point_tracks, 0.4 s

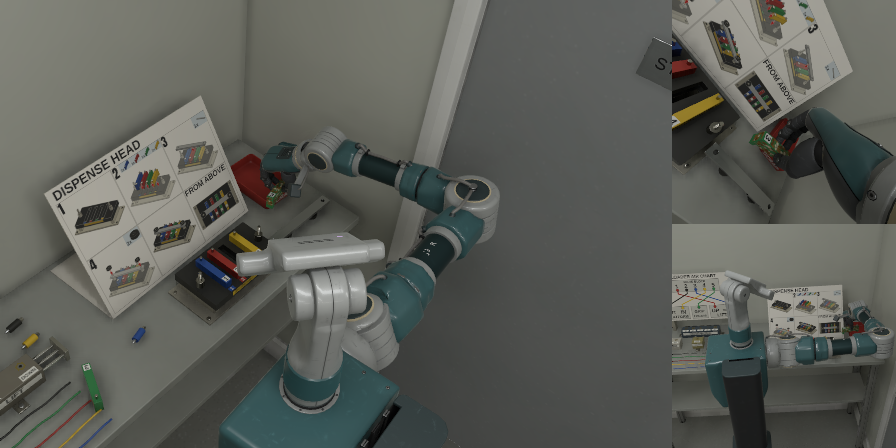R -126 -86 1697, -4 48 88, -89 -42 19, 10, tips 15 34 124, 24 59 125, 6 59 125, -10 43 56, -22 41 51. Base. Camera 1331, 12 -68 -73
0: (276.8, 154.1, 1.592)
1: (284.1, 187.1, 1.695)
2: (272.2, 181.6, 1.700)
3: (0.015, 0.034, 0.124)
4: (0.024, 0.059, 0.125)
5: (0.006, 0.059, 0.125)
6: (-0.010, 0.043, 0.056)
7: (-0.022, 0.041, 0.051)
base: (0.000, 0.000, 0.000)

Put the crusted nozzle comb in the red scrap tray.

0: (269.6, 141.5, 1.624)
1: (278.2, 175.7, 1.724)
2: (272.1, 170.7, 1.731)
3: (0.019, 0.062, 0.112)
4: (0.021, 0.046, 0.121)
5: (0.005, 0.046, 0.119)
6: (-0.011, 0.043, 0.056)
7: (-0.021, 0.041, 0.052)
